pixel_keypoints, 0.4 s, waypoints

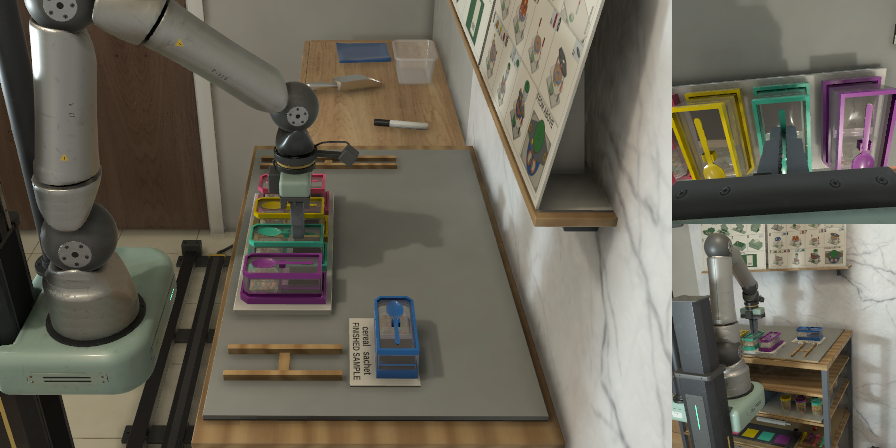R -64 9 1332, 0 85 53, -1 53 -85, 5. Base. Camera 799, 0 -85 -53

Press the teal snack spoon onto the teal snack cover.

R459408498461497496461507499 B500501500
